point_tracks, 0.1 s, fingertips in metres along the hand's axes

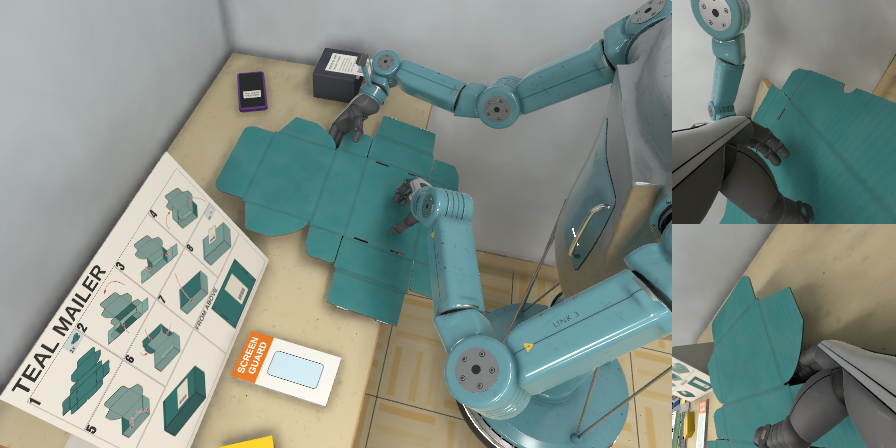R 18 -176 1138, -11 80 -59, -69 37 62, 60, tips 15 9 125, 21 84 126, 4 84 125. L 129 -20 1050, -47 40 79, -25 79 -56, 60, tips 15 -9 125, 21 -84 125, 4 -84 125. Base. Camera 1630, 0 -62 -79
0: (347.9, 108.5, 1.209)
1: (355.8, 135.9, 1.113)
2: (330.8, 152.5, 1.163)
3 thumb: (0.015, 0.009, 0.125)
4 index: (0.021, 0.084, 0.126)
5 middle: (0.004, 0.084, 0.125)
10: (433.4, 186.5, 0.956)
11: (393.7, 228.8, 1.028)
12: (400.8, 198.5, 1.072)
13 thumb: (0.015, -0.009, 0.125)
14 index: (0.021, -0.084, 0.125)
15 middle: (0.004, -0.084, 0.125)
base: (0.000, 0.000, 0.000)

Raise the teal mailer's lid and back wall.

0: (348.0, 108.3, 1.209)
1: (355.9, 135.7, 1.113)
2: (330.9, 152.3, 1.163)
10: (425.0, 190.4, 0.971)
11: (384.5, 230.8, 1.041)
12: (391.9, 201.0, 1.086)
13 thumb: (0.014, -0.009, 0.125)
